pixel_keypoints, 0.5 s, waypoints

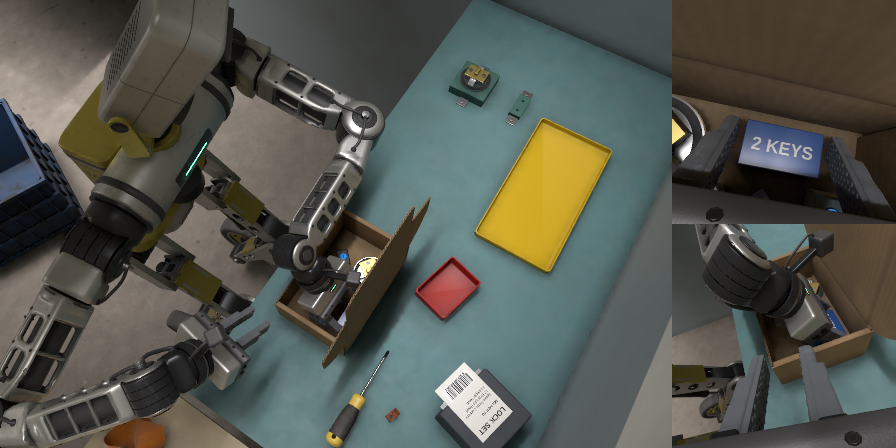R -135 161 919, 57 -31 76, 74 61 -30, 26. L 34 178 1097, 51 61 60, -55 77 -32, 71. Base. Camera 1099, -3 -41 -91

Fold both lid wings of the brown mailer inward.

R364697500 L474549406496636411523576414 B500500500
